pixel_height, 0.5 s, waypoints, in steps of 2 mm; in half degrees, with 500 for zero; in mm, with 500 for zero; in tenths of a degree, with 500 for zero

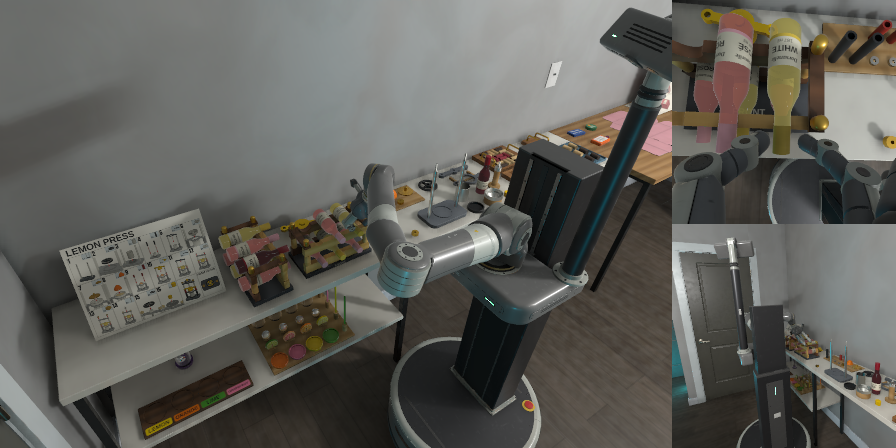R 69 937 1189, -18 91 38, 87 -4 50, 33, tips 0 -29 176, 30 124 157, 0 27 178, -30 124 157. Base. Camera 1906, -1 62 79, 100 1 0

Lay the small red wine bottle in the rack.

R405190534480477485507t500496500i500500500m500504500r500500500
